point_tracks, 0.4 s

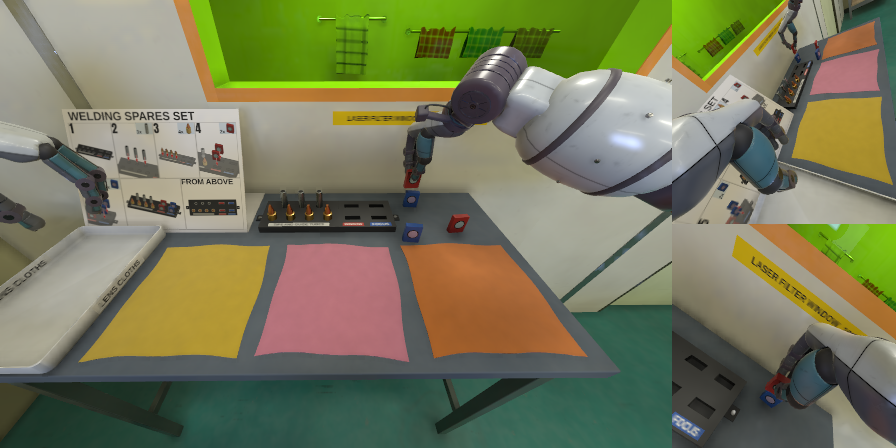R 207 -143 597, -1 71 71, -11 -70 70, 9, tips 22 42 153, 30 71 154, 6 72 154. L -446 -22 365, 0 77 64, -75 42 -51, 50, tips 21 -23 153, 30 -93 155, 5 -93 154. Base. Head 0 40. Camera 400, 0 -77 -64
0: (426.1, 123.4, 0.512)
1: (414.5, 172.4, 0.587)
2: (410.7, 166.5, 0.607)
3: (0.022, 0.042, 0.153)
4: (0.030, 0.071, 0.154)
5: (0.006, 0.072, 0.154)
10: (-11.7, 134.0, 0.288)
11: (30.3, 218.0, 0.347)
12: (89.2, 201.3, 0.383)
13: (0.021, -0.023, 0.153)
14: (0.030, -0.093, 0.155)
15: (0.005, -0.093, 0.154)
base: (0.000, 0.000, 0.000)
head: (0.002, 0.700)

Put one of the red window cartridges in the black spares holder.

0: (385.0, 124.7, 0.505)
1: (378.1, 173.2, 0.583)
2: (376.8, 169.1, 0.597)
3: (0.022, 0.053, 0.149)
4: (0.030, 0.064, 0.152)
5: (0.006, 0.067, 0.152)
10: (-11.8, 133.8, 0.288)
11: (30.3, 217.9, 0.347)
12: (89.3, 201.0, 0.383)
